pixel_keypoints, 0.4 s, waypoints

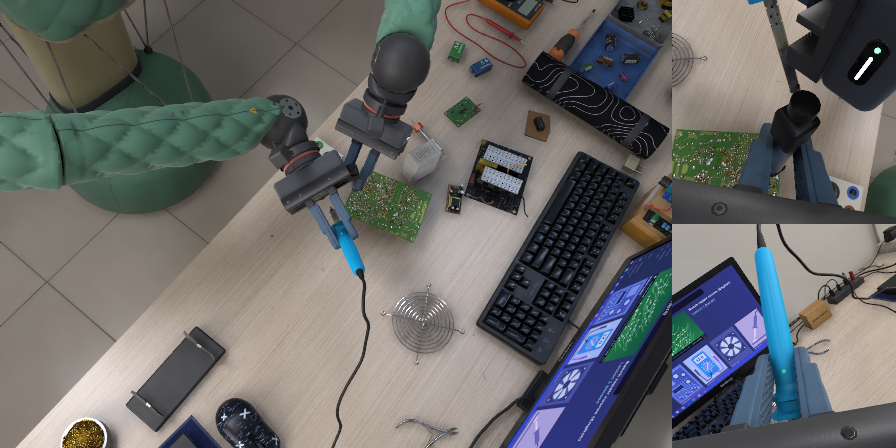R 11 19 892, 48 86 -19, -87 50 4, 19. L 30 -78 996, -32 79 53, -86 -48 18, 18. Base. Camera 1036, 7 -39 -92

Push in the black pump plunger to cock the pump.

R479428551514524560503531563 L549323538518418511529424516 B500500500
